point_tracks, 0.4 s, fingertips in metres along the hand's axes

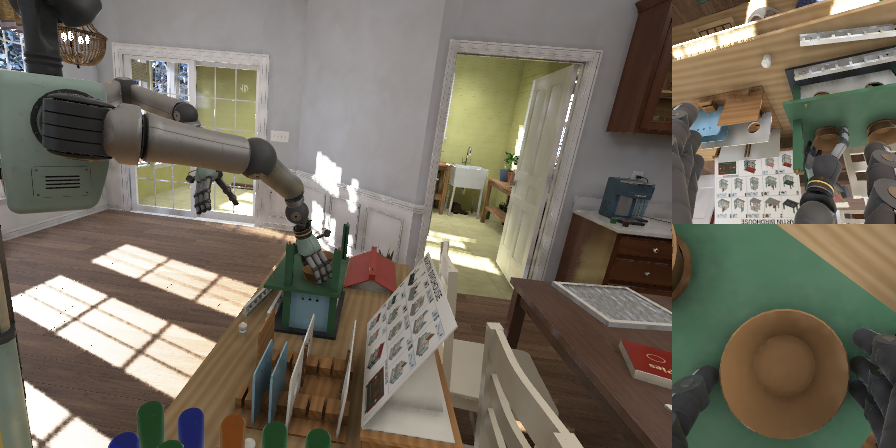R -75 166 1302, 22 88 43, 56 25 -79, 105, tips 0 -62 145, 23 61 147, 0 61 147, -23 61 147. L -389 -66 1240, 32 95 5, 44 -19 88, 126, tips 0 76 145, 23 -74 147, 0 -74 147, -23 -74 147. Base. Camera 709, 9 -96 -27
0: (305.0, 241.0, 1.250)
1: (305.0, 264.3, 1.351)
2: (323.3, 276.6, 1.252)
3 thumb: (0.000, -0.062, 0.145)
4 index: (0.023, 0.061, 0.147)
5 middle: (0.000, 0.061, 0.147)
6 ring: (-0.023, 0.061, 0.147)
10: (206.7, 169.0, 1.234)
11: (233.6, 200.2, 1.304)
12: (202.3, 206.7, 1.176)
13 thumb: (0.000, 0.076, 0.145)
14 index: (0.023, -0.074, 0.147)
15 middle: (0.000, -0.074, 0.147)
16 ring: (-0.023, -0.074, 0.147)
base: (0.000, 0.000, 0.000)

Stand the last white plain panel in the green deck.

0: (306.4, 220.8, 1.232)
1: (307.8, 247.0, 1.323)
2: (323.0, 256.0, 1.243)
3 thumb: (0.000, -0.050, 0.145)
4 index: (0.023, 0.048, 0.147)
5 middle: (0.000, 0.047, 0.147)
6 ring: (-0.023, 0.047, 0.146)
10: (206.7, 169.0, 1.234)
11: (233.5, 200.2, 1.304)
12: (202.3, 206.7, 1.176)
13 thumb: (0.000, 0.075, 0.145)
15 middle: (0.000, -0.073, 0.147)
16 ring: (-0.023, -0.073, 0.147)
